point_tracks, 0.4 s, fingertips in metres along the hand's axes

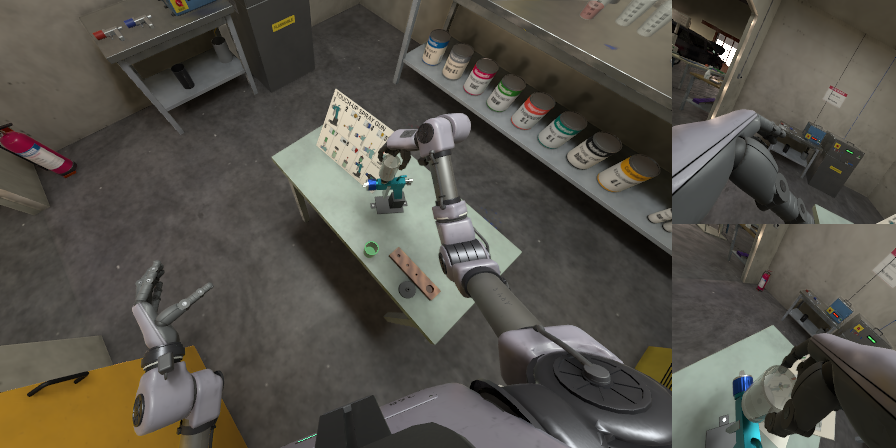R 188 -209 755, -1 36 93, -81 -55 20, 36, tips 14 12 125, 24 81 126, 5 43 71, -11 40 63, -27 38 57. L -341 119 497, 25 -71 66, 91 40 8, 96, tips 15 12 123, 26 -105 124, 5 -106 125, -16 -106 122, -40 -102 103. Base. Head -18 69. Camera 958, 0 -36 -93
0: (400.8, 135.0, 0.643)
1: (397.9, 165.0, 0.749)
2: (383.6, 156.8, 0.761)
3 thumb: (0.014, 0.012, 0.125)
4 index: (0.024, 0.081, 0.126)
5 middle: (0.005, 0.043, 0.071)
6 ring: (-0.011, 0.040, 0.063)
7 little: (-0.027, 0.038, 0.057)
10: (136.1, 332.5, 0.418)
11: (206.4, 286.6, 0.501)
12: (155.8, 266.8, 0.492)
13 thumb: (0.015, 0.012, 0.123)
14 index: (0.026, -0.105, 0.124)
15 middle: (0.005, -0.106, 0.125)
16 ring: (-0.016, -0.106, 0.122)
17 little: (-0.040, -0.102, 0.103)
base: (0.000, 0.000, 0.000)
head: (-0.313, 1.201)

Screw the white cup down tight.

0: (401.3, 136.5, 0.643)
1: (392.1, 167.0, 0.748)
2: (390.2, 157.0, 0.762)
3 thumb: (0.016, 0.021, 0.124)
4 index: (0.023, 0.071, 0.125)
5 middle: (0.005, 0.043, 0.066)
6 ring: (-0.011, 0.041, 0.058)
7 little: (-0.027, 0.038, 0.054)
10: (135.9, 332.6, 0.418)
11: (206.2, 286.6, 0.501)
12: (155.6, 266.8, 0.492)
head: (-0.311, 1.200)
